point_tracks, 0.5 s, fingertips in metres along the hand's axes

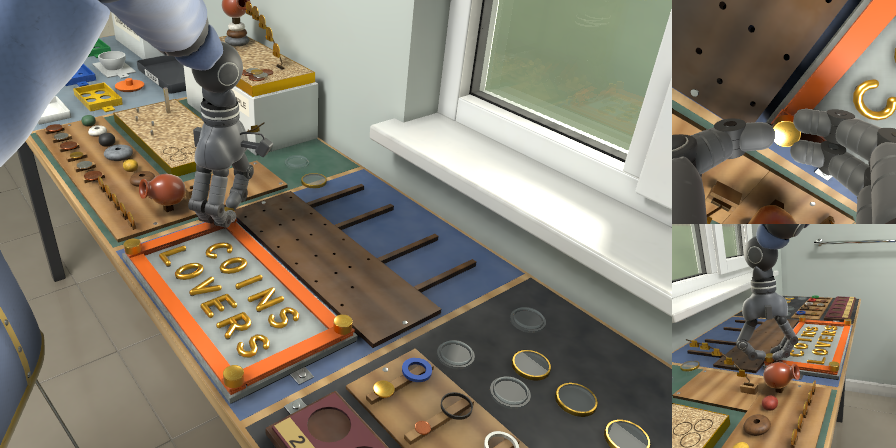R -189 -18 1121, -3 83 55, -35 51 -79, 14, tips 0 -19 158, 15 17 160, -15 17 160. Base. Camera 623, 2 -84 -55
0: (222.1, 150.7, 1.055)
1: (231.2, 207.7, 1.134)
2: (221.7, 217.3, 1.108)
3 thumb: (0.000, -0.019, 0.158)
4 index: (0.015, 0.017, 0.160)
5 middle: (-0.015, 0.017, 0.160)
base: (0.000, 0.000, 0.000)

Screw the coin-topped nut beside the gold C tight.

0: (221.8, 151.9, 1.056)
1: (232.2, 213.3, 1.123)
2: (220.5, 214.3, 1.119)
3 thumb: (0.000, -0.010, 0.154)
4 index: (0.015, 0.008, 0.157)
5 middle: (-0.015, 0.008, 0.156)
